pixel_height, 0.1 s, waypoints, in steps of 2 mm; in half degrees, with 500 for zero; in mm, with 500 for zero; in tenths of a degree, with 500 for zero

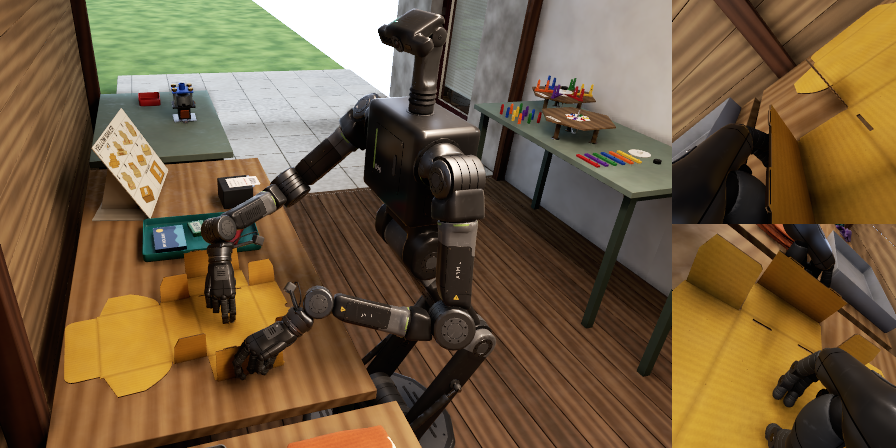R -238 911 1135, 0 100 0, 19 0 -98, 25, tips 15 27 124, 23 66 125, 6 66 125, -10 40 66, -22 39 59. L -146 907 926, -24 96 -12, 85 26 45, 38, tips 14 -21 124, 23 -74 125, 6 -74 125, -10 -40 66, -21 -39 59. Base. Camera 1728, 2 48 87, 100 -5 0

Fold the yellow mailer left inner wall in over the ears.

R229315403501500499493t501507499i500497500m500497499r500501498l501500499 L250364412500500500501t501501500i500501500m500500500r500499499l500501500 B500500500
